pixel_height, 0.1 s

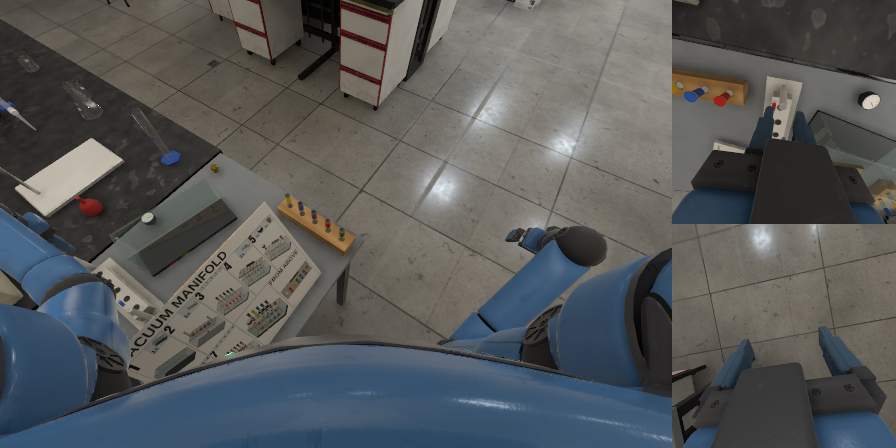R 507 661 295, 28 88 38, 82 0 -58, 94. L -714 666 281, 0 100 0, 57 0 82, 29. Base. Camera 812, 0 88 48, 100 0 0

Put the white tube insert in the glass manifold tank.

R530246151 L062253140
